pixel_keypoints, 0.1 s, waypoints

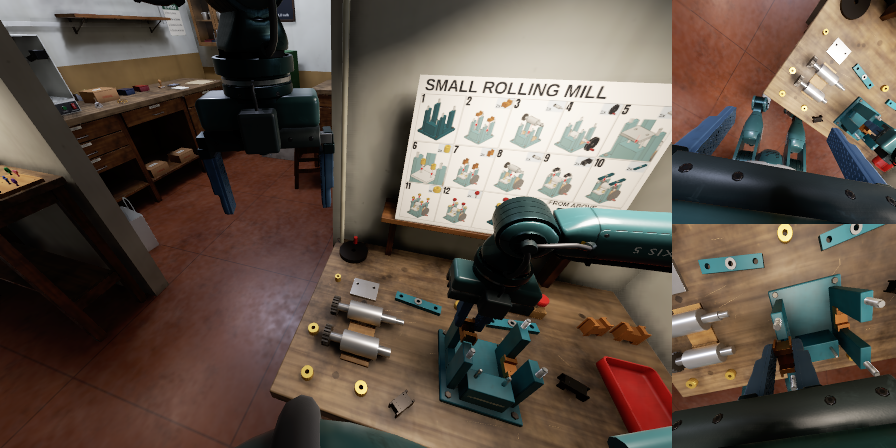R 232 169 438, 0 79 61, 96 17 -23, 21. L -73 -31 317, 0 79 62, 99 -8 9, 110. Base. Camera 547, 0 -79 -61

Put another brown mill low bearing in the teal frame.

R656576506625641500637646511 L424305501492456501389467499 B500500500
